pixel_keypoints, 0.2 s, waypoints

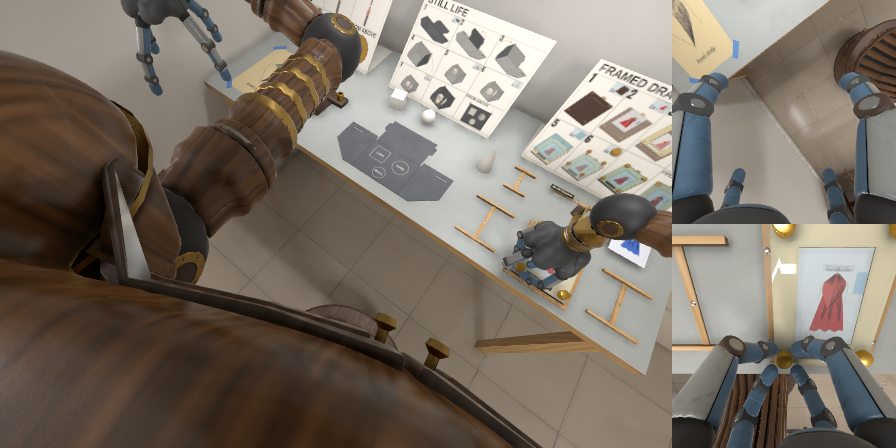R 497 108 731, 0 43 90, 10 90 -43, 34, tips 0 -26 178, 27 0 179, 0 27 179, -27 0 179. L -358 -397 663, 0 43 90, 89 41 -20, 195, tips 0 110 179, 110 0 179, 0 -110 179, -110 0 179. Base. Camera 745, 0 -43 -90

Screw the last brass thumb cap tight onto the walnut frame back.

R716536500681547498687572502t500503500i496500500m500496500r504500500 L323169499388274500319236500 B500500500
